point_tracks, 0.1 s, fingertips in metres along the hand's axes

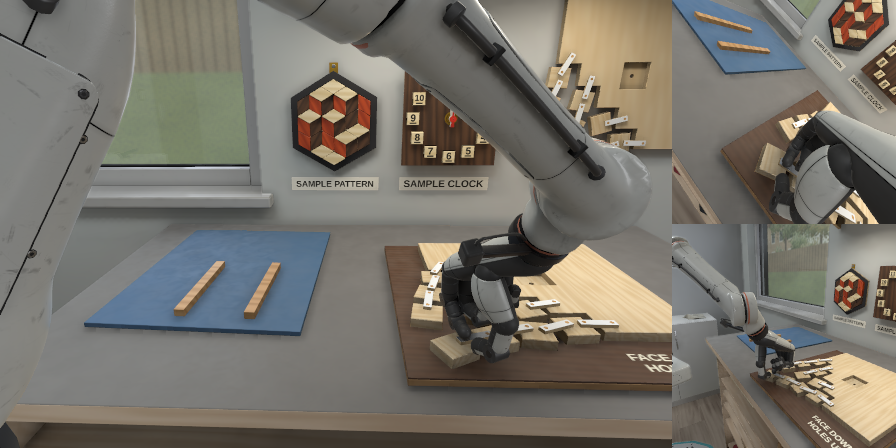R 196 175 590, 6 95 30, -28 -27 92, 2, tips 24 48 154, 26 83 153, 9 62 105, -14 57 94, -31 55 84. Base. Camera 389, -1 -95 -32
0: (475.7, 268.6, 0.554)
1: (476.6, 350.2, 0.579)
2: (467.5, 341.6, 0.600)
3 thumb: (0.024, 0.048, 0.154)
4 index: (0.026, 0.083, 0.153)
5 middle: (0.009, 0.062, 0.105)
6 ring: (-0.014, 0.057, 0.094)
7 little: (-0.031, 0.055, 0.084)
base: (0.000, 0.000, 0.000)

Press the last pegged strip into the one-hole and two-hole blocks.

0: (475.2, 275.2, 0.555)
1: (477.4, 357.4, 0.578)
2: (467.3, 347.9, 0.601)
4 index: (0.024, 0.087, 0.159)
6 ring: (-0.014, 0.058, 0.094)
7 little: (-0.030, 0.054, 0.084)
